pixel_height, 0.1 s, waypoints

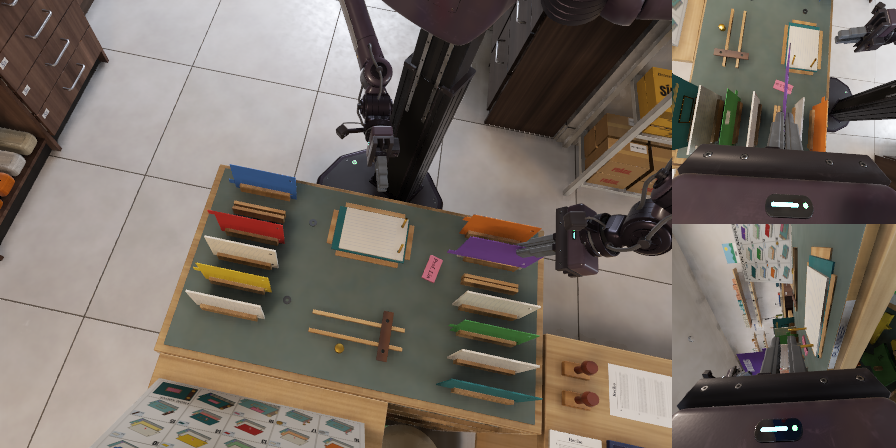R 159 907 502, 4 6 -100, 0 100 6, 10. L 392 763 294, -50 85 14, 18 -5 98, 1. Base. Camera 988, 5 91 40, 100 -6 0

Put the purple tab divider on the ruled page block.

R377178104488489505516 L493234241525494506499 B500500500
